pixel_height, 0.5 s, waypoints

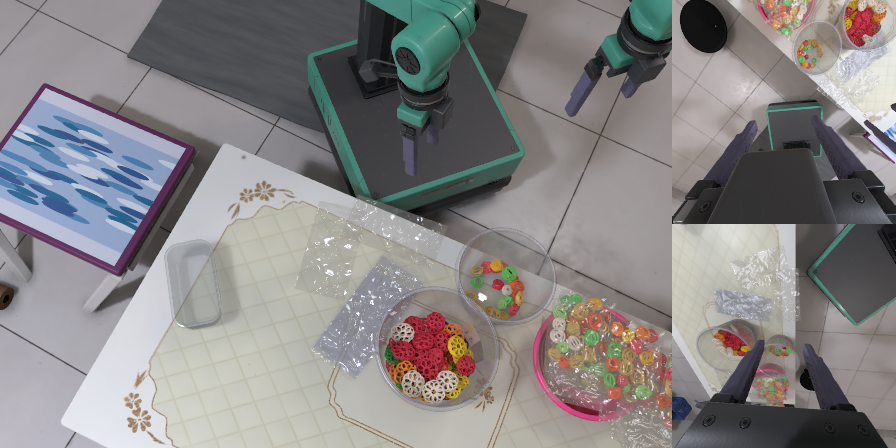R 146 968 501, 11 98 -16, 54 7 84, 57. L 389 856 531, 0 100 0, -94 0 -35, 80. Camera 1282, 1 93 37, 100 -1 0

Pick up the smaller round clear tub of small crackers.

R470170296489462495494 L622090426500500500500
